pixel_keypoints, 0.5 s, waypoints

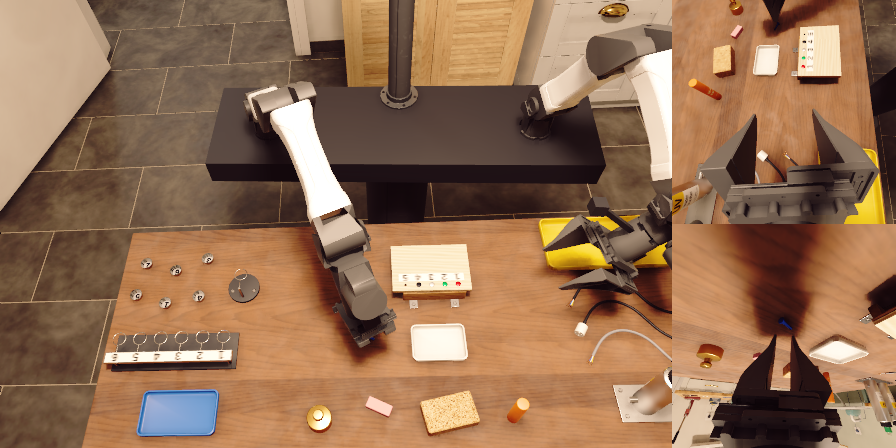R 54 196 1031, 28 80 53, 90 -41 15, 20. L 380 72 954, -64 52 56, -13 -80 59, 75. Camera 1008, -7 -55 -83

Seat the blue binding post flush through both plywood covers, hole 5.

R493595503520668497531643508 L784508500709529499728595502
